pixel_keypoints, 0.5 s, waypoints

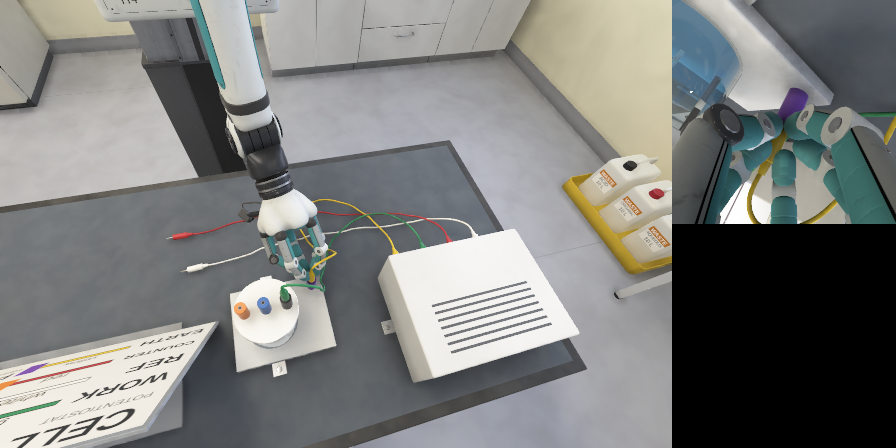R -54 81 567, 30 90 33, 95 -32 1, 15, tips 0 -15 147, 14 -4 147, 8 12 147, -10 14 147, -16 -5 147. Base. Camera 1444, 6 -51 -86

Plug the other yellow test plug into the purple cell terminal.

R446474511457567515479555516t500494500i507498500m504506500r494484490l504516490 B500500500
